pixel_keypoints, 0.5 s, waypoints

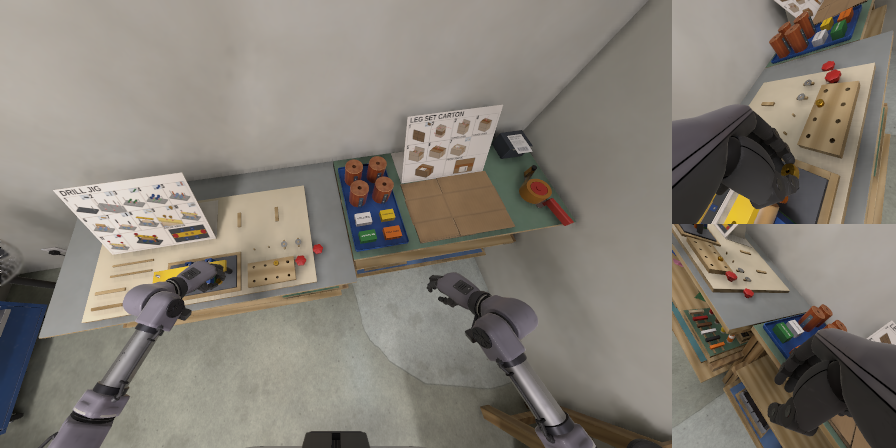R 320 220 712, 0 41 91, -57 -75 34, 22, tips 15 29 124, 22 66 126, 5 65 125, -11 40 66, -27 38 60. L -406 196 774, 0 41 91, -50 79 -35, 12, tips 15 -32 124, 22 -60 126, 5 -59 125, -12 -42 56, -28 -40 51. Base. Head 0 66. Camera 928, 0 -41 -91

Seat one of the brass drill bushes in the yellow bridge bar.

R618594500603609502596596498t500501500i500501500m500500500r500500500l500500499 L320555478344572484348565478t503473489i499518493m500512494r500500500l500501500
